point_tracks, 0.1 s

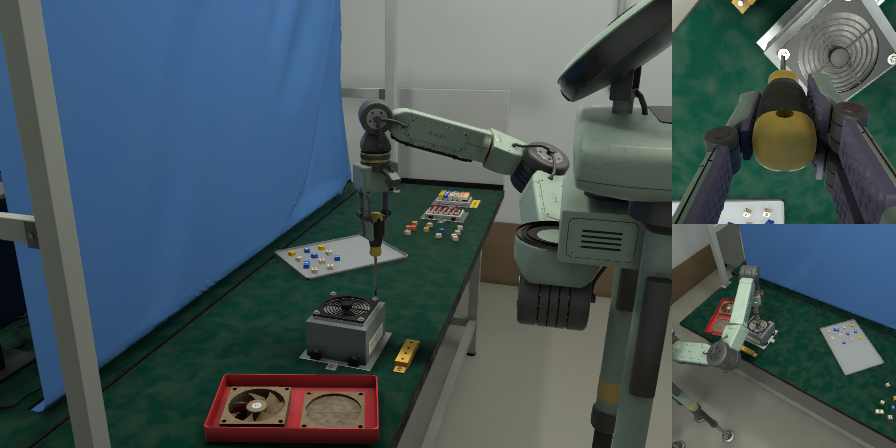R 86 11 1363, 2 95 31, -89 16 -42, 30. Base. Camera 712, -2 -95 -31
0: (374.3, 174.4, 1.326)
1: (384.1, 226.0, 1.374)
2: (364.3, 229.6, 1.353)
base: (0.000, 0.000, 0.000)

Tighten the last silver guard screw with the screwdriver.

0: (374.4, 176.9, 1.328)
1: (382.7, 228.8, 1.372)
2: (365.9, 231.4, 1.358)
